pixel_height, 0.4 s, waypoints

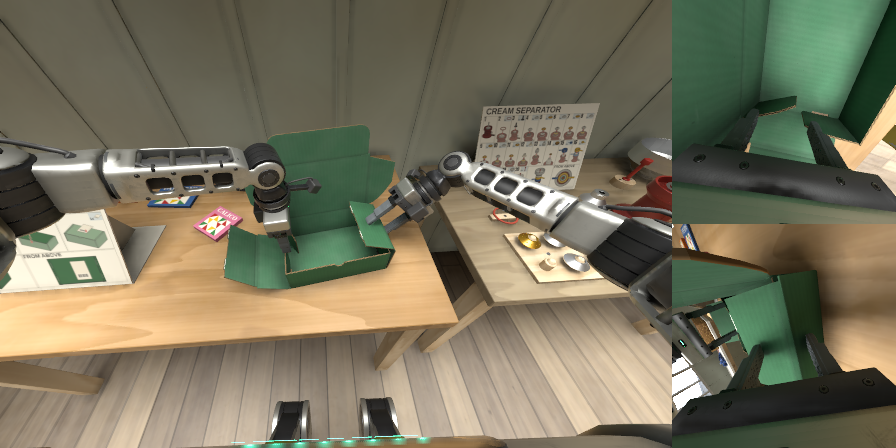R 107 422 372, -72 68 -16, 66 74 14, 60. L -125 428 345, -1 100 9, 18 9 -98, 69. Base. Head -2 48. Camera 510, 0 75 66, 100 0 0

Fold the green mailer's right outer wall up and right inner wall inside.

R376226082507501475493 L284238068497500501501 B500500500 E500500
